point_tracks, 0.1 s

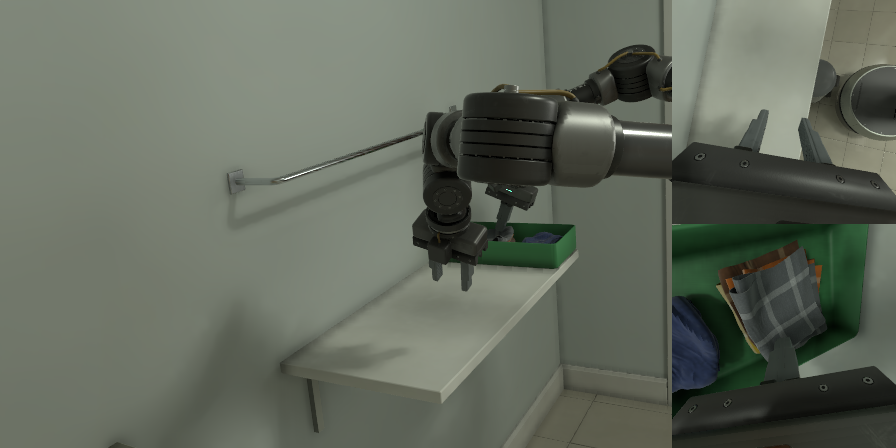R 409 4 1740, -16 86 48, -81 -39 44, 0. L 195 90 1181, 15 73 67, 83 28 -49, 43. Base. Camera 1339, -12 -97 -23
0: (513.4, 181.4, 1.683)
1: (503.5, 226.0, 1.736)
2: (496.2, 222.9, 1.745)
10: (448.0, 224.4, 1.101)
11: (468.0, 282.5, 1.166)
12: (434.1, 270.6, 1.197)
base: (0.000, 0.000, 0.000)

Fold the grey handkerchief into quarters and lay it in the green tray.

0: (514.0, 184.6, 1.685)
1: (504.2, 229.1, 1.738)
2: (496.8, 225.9, 1.747)
10: (448.0, 224.6, 1.101)
11: (468.0, 282.6, 1.166)
12: (434.0, 270.7, 1.196)
